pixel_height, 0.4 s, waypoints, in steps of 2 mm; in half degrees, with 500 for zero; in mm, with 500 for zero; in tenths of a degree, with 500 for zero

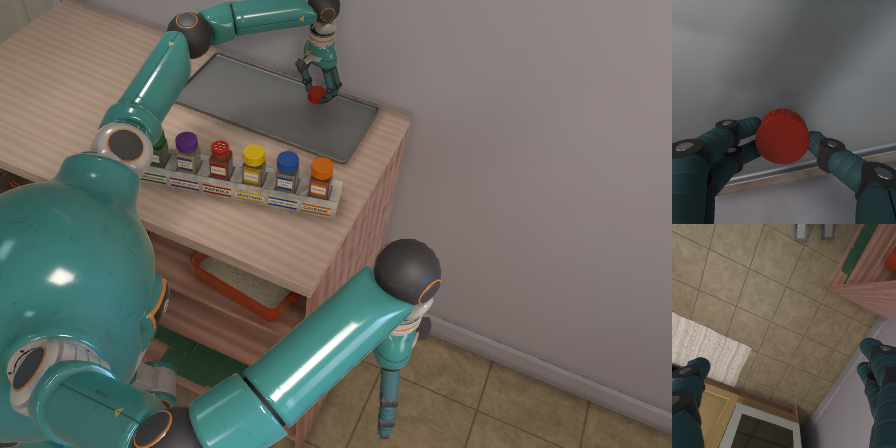R 123 797 420, 0 100 0, -6 0 100, 126, tips 0 -75 146, 12 74 147, -12 74 147. L 36 1014 1294, 0 100 1, -76 -1 65, 35, tips 0 27 145, 12 -27 147, -12 -25 147. Base. Camera 1947, 6 76 65, 100 -8 0

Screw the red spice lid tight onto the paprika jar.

R378374575 L283100491499509500485t500480493i500517495m500516495 B500500500
